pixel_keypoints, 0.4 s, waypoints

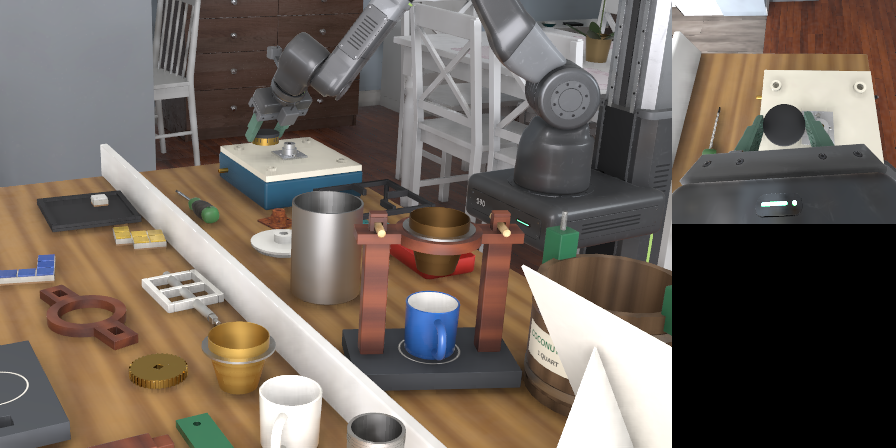R -145 -186 1935, -38 55 74, 82 -18 55, 57. Base. Camera 1403, 4 -94 -34

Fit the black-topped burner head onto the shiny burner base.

R470295518437359517464353514 B500500500
